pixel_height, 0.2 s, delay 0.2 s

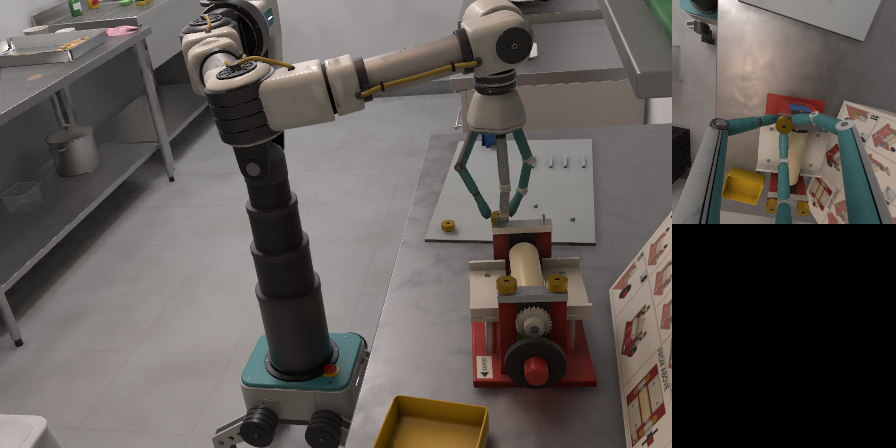R 184 552 1031, -1 100 0, 86 0 -51, 26, tips 0 -18 200, 16 11 199, -17 9 200. Base. Camera 727, -6 46 89, 99 13 0

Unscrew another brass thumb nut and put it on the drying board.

R499212174499617499509t500495500i504502500m496503500
